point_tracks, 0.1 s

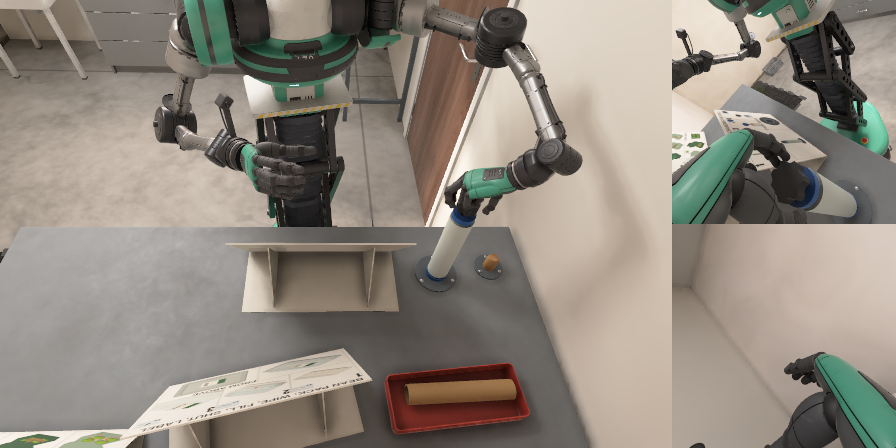R -57 -113 704, 99 4 -12, -13 49 -86, 96, tips 15 -12 123, 21 106 124, 4 106 125, -13 107 122, -28 104 102. L 302 -43 888, -2 60 80, 95 27 -18, 58, tips 15 -10 124, 24 -84 126, 7 -83 125, -10 -41 64, -22 -40 56. Base. Camera 987, 4 -60 -80
0: (238.4, 158.5, 0.719)
1: (309.0, 149.4, 0.754)
2: (296.2, 172.1, 0.654)
3: (0.015, -0.012, 0.123)
4: (0.021, 0.106, 0.124)
5: (0.004, 0.106, 0.125)
6: (-0.013, 0.107, 0.122)
7: (-0.028, 0.104, 0.102)
10: (486.5, 166.1, 0.792)
11: (486.6, 208.8, 0.881)
12: (451.6, 199.5, 0.895)
13: (0.015, -0.010, 0.124)
14: (0.024, -0.084, 0.126)
15: (0.007, -0.083, 0.125)
16: (-0.010, -0.041, 0.064)
17: (-0.022, -0.040, 0.056)
base: (0.000, 0.000, 0.000)

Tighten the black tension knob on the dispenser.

0: (238.3, 158.5, 0.719)
1: (308.8, 149.5, 0.755)
2: (296.0, 172.2, 0.655)
10: (486.4, 166.1, 0.792)
11: (484.8, 202.1, 0.893)
12: (452.1, 206.1, 0.883)
14: (0.024, -0.083, 0.126)
16: (-0.010, -0.041, 0.066)
17: (-0.021, -0.039, 0.057)
